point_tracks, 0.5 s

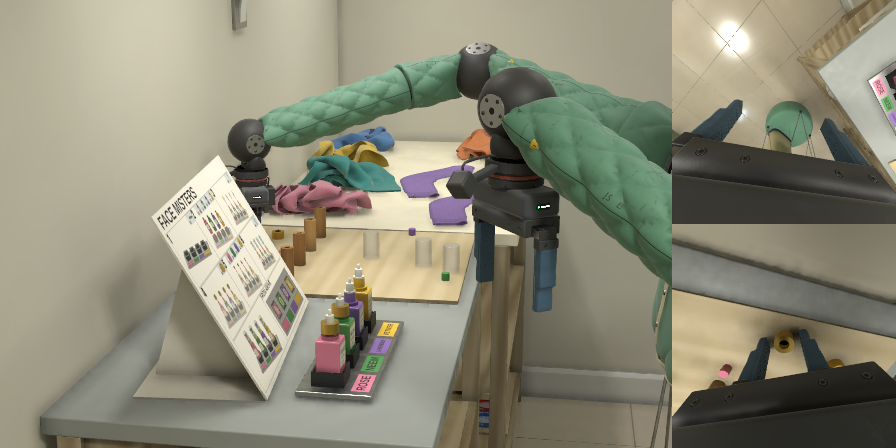R -167 37 2269, 2 97 26, -26 -25 93, 42. L 204 71 1297, 1 97 26, -41 -23 88, 110. Camera 642, -1 -97 -26
0: (250.4, 183.4, 2.238)
1: (255.6, 245.2, 2.241)
2: (249.7, 237.2, 2.298)
10: (514.4, 183.3, 1.266)
11: (482.0, 269.4, 1.354)
12: (543.8, 300.7, 1.239)

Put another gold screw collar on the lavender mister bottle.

0: (250.6, 183.5, 2.239)
1: (253.8, 242.5, 2.260)
2: (251.9, 239.9, 2.279)
10: (514.3, 183.4, 1.266)
11: (481.9, 269.5, 1.354)
12: (543.7, 300.8, 1.239)
